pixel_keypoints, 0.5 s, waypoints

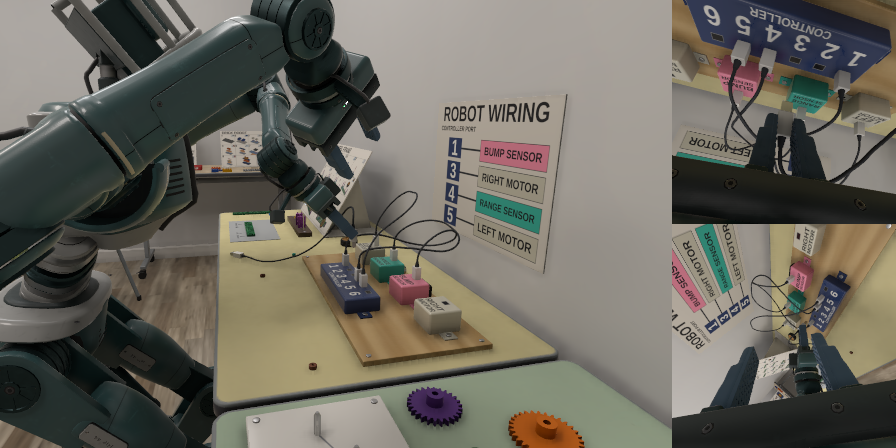R 29 -98 572, 33 43 84, -56 81 -20, 56. L 27 14 880, 66 67 34, -28 -20 94, 15. Base. Camera 359, 1 -97 -24

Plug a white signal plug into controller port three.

R489296501 L474484513511540505513544521 B500500500
